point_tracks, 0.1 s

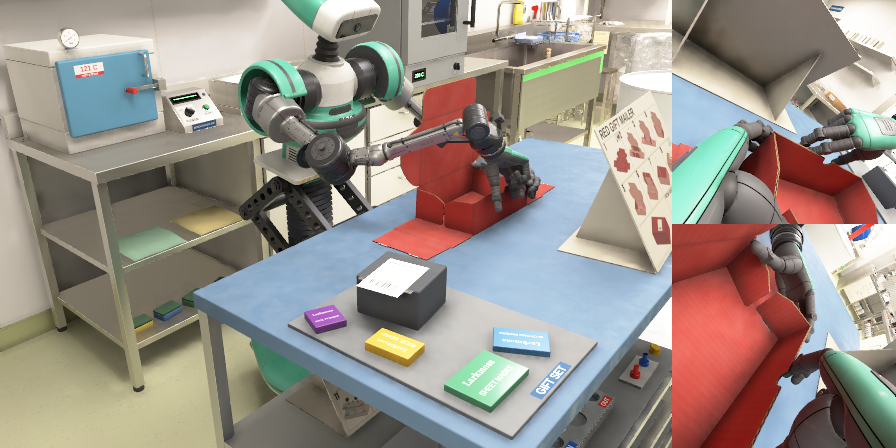R 389 -56 1394, 25 95 20, 62 -31 72, 90, tips 15 -6 125, 22 99 125, 6 99 125, -10 40 66, -21 39 59. L 410 -108 1529, -60 49 -63, -79 -23 57, 96, tips 38 31 110, 21 -119 116, 4 -122 116, -13 -121 113, -29 -117 92. Base. Camera 1424, -3 -92 -39
0: (496.8, 146.7, 1.371)
1: (496.7, 205.4, 1.354)
2: (516.9, 191.7, 1.434)
3: (0.015, -0.006, 0.125)
4: (0.022, 0.099, 0.125)
5: (0.006, 0.099, 0.125)
6: (-0.010, 0.040, 0.066)
7: (-0.021, 0.039, 0.059)
10: (520.1, 159.0, 1.605)
11: (478.8, 175.2, 1.562)
12: (523.0, 184.3, 1.496)
13: (0.038, 0.031, 0.110)
14: (0.021, -0.119, 0.116)
15: (0.004, -0.122, 0.116)
16: (-0.013, -0.121, 0.113)
17: (-0.029, -0.117, 0.092)
base: (0.000, 0.000, 0.000)

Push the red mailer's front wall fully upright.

0: (500.1, 148.4, 1.357)
1: (500.1, 207.7, 1.340)
2: (520.0, 193.8, 1.421)
4: (0.025, 0.100, 0.125)
6: (-0.010, 0.040, 0.065)
7: (-0.022, 0.039, 0.059)
10: (518.8, 165.6, 1.608)
11: (477.7, 182.8, 1.566)
12: (521.7, 190.3, 1.498)
13: (0.015, 0.028, 0.114)
14: (0.021, -0.119, 0.115)
15: (0.004, -0.118, 0.118)
16: (-0.013, -0.118, 0.114)
17: (-0.028, -0.114, 0.095)
base: (0.000, 0.000, -0.001)
